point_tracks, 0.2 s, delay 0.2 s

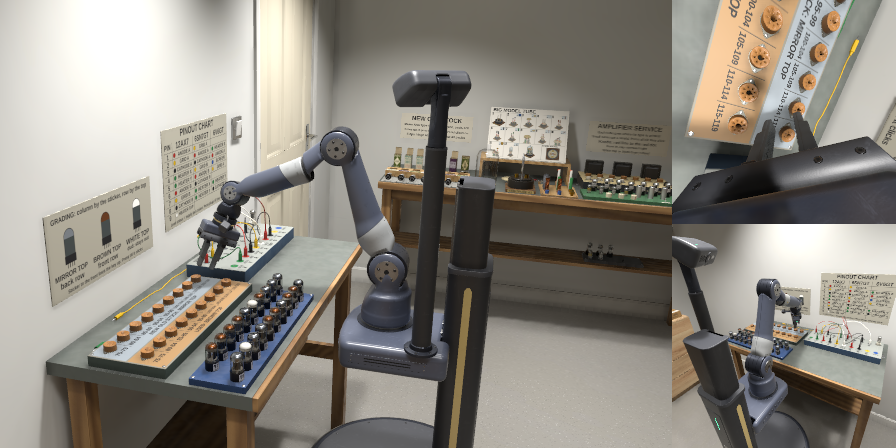R -378 115 1840, -40 91 11, -81 -29 -52, 29. Base. Camera 767, 3 -96 -29
0: (221.0, 225.0, 1.826)
1: (213.1, 264.5, 1.853)
2: (197.8, 260.2, 1.827)
base: (0.000, 0.000, 0.000)

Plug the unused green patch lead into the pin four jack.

0: (195.5, 234.0, 1.755)
1: (189.5, 276.8, 1.766)
2: (172.4, 271.8, 1.750)
